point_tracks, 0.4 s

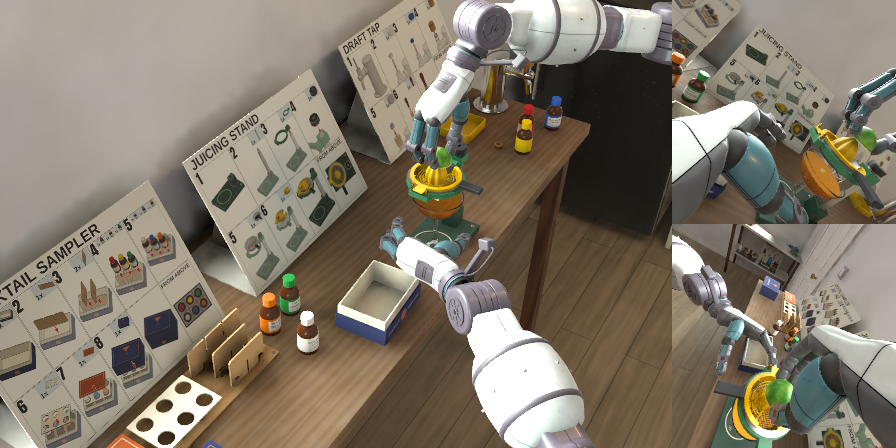R 195 -135 1636, 1 78 63, -76 42 -50, 34, tips 23 28 153, 34 82 154, 9 82 154. L 179 20 1636, 25 -36 90, 97 15 -20, 106, tips 21 6 153, 33 -121 154, 9 -121 154. Base. Camera 1163, 0 -78 -63
0: (441.9, 97.5, 1.560)
1: (447.4, 146.9, 1.649)
2: (427.6, 157.6, 1.622)
3: (0.023, 0.028, 0.153)
4: (0.034, 0.082, 0.154)
5: (0.009, 0.082, 0.154)
10: (419.2, 258.5, 1.528)
11: (462.2, 238.8, 1.623)
12: (396.7, 228.4, 1.649)
13: (0.021, 0.006, 0.153)
14: (0.033, -0.121, 0.154)
15: (0.009, -0.121, 0.154)
base: (0.000, 0.000, 0.000)

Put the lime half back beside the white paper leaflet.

0: (425.7, 76.6, 1.595)
1: (429.7, 127.6, 1.680)
2: (414.8, 134.5, 1.662)
3: (0.024, 0.052, 0.147)
4: (0.032, 0.072, 0.151)
5: (0.009, 0.070, 0.150)
10: (418.5, 258.5, 1.529)
11: (461.7, 238.8, 1.624)
12: (396.0, 228.4, 1.650)
14: (0.034, -0.121, 0.154)
15: (0.009, -0.122, 0.155)
